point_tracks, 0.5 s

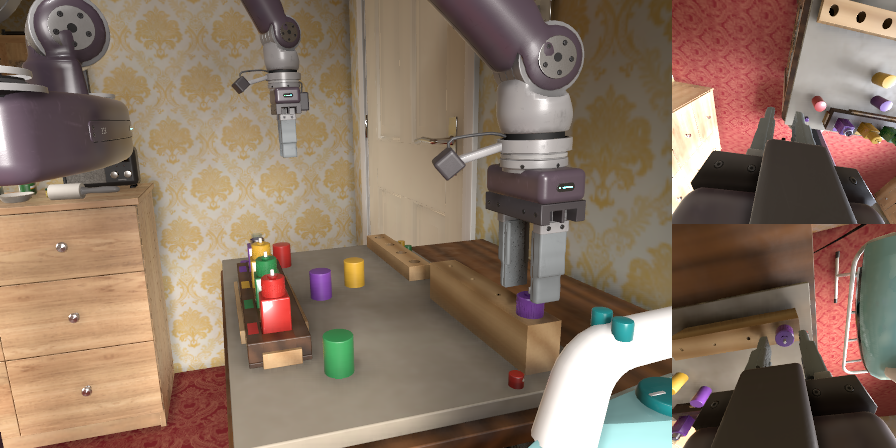R 205 62 506, 6 97 22, 25 20 -95, 42. L -97 -150 974, 5 97 23, 24 21 -95, 27. Base. Camera 291, -4 -97 -22
0: (531.7, 168.0, 0.480)
1: (510.5, 272.3, 0.535)
2: (547.3, 290.6, 0.477)
10: (283.2, 89.0, 0.947)
11: (289.1, 150.5, 0.952)
12: (285.7, 149.1, 0.996)
base: (0.000, 0.000, 0.000)

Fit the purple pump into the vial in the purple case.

0: (531.2, 188.2, 0.483)
1: (510.6, 289.6, 0.539)
2: (547.1, 309.9, 0.480)
10: (283.2, 89.0, 0.947)
11: (289.1, 150.6, 0.952)
12: (285.7, 149.1, 0.996)
